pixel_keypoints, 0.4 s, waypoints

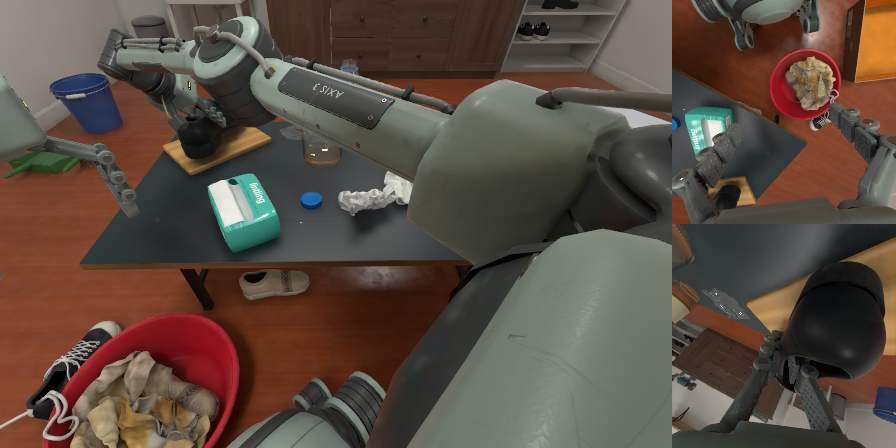R -297 -253 729, 26 11 96, -96 18 24, 11. L -289 18 321, 0 71 71, -70 51 -51, 116. Camera 426, 0 -71 -71

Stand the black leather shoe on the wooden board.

R343311504383347506376349502 L143374497
